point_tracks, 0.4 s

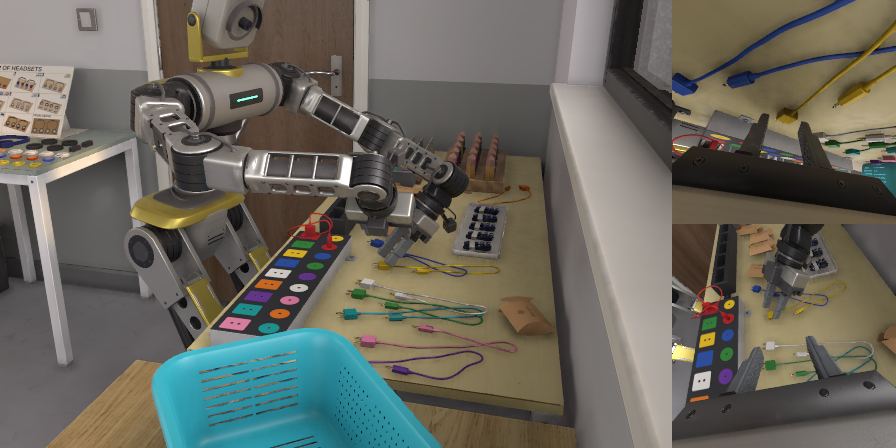R 94 12 1197, 19 40 89, 96 9 -25, 60. L 110 68 1401, -62 77 13, 23 33 -92, 42. Base. Camera 1320, 0 -94 -34
0: (377.7, 201.1, 1.090)
1: (365.3, 227.5, 1.207)
2: (408.4, 231.4, 1.188)
10: (422.4, 211.2, 1.386)
11: (391.0, 260.3, 1.373)
12: (382.4, 249.4, 1.429)
base: (0.000, 0.000, 0.000)

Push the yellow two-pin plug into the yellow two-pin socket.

0: (377.7, 201.0, 1.090)
1: (365.3, 227.4, 1.207)
2: (408.4, 231.4, 1.188)
10: (421.5, 216.5, 1.389)
11: (390.0, 265.4, 1.376)
12: (381.5, 254.3, 1.432)
